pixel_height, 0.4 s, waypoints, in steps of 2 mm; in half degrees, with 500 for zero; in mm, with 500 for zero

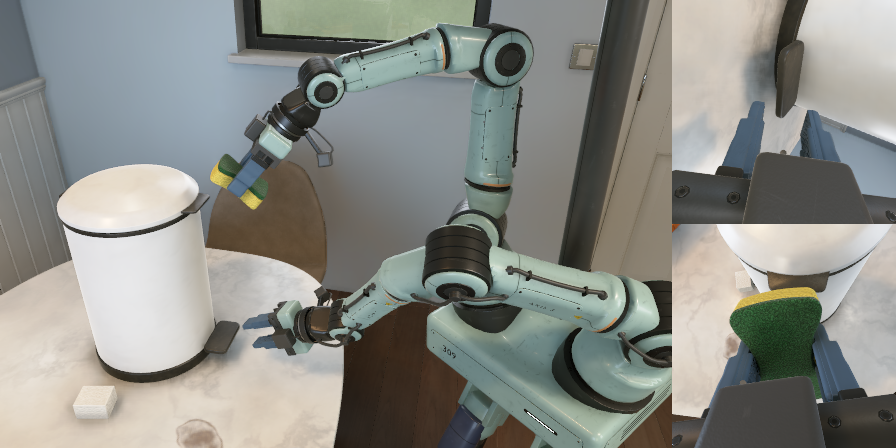R -164 409 870, -64 77 -1, -2 0 100, 49. L -156 747 861, -82 45 36, -41 -89 19, 36. Camera 1570, 0 49 87, 100 -1 0

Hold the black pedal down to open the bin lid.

R239178581500500500498 L254332411500500500500
